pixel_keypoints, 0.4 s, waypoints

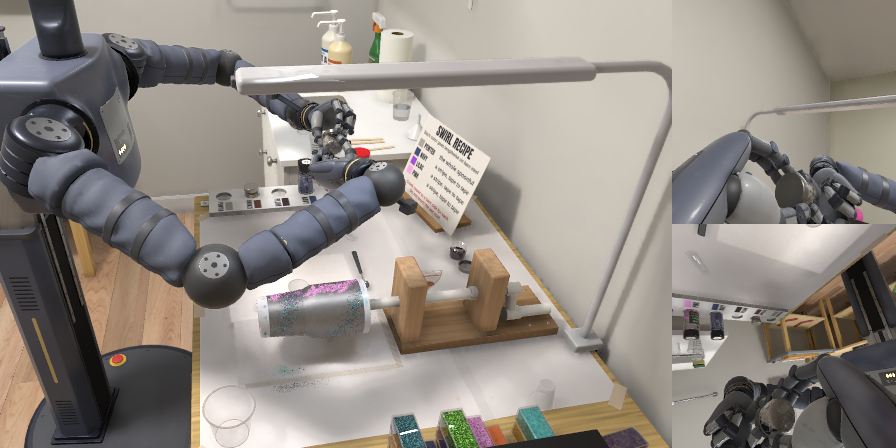R -4 -150 1117, -9 -74 67, -73 51 47, 30, tips 9 24 124, 25 67 126, 6 70 126, -10 43 56, -22 42 51. L -6 -177 1140, 8 74 -67, -67 54 51, 31, tips 22 -21 124, 24 -68 126, 5 -66 125, -10 -43 56, -22 -42 51. Base. Camera 811, 3 -83 -56

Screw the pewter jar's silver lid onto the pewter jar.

R501450499503380503490394496t507516497i498492498m499490497r500500500l501499501 L492315500491377497501360502t492468489i498518495m501512496r500500500l501500500 B501500499
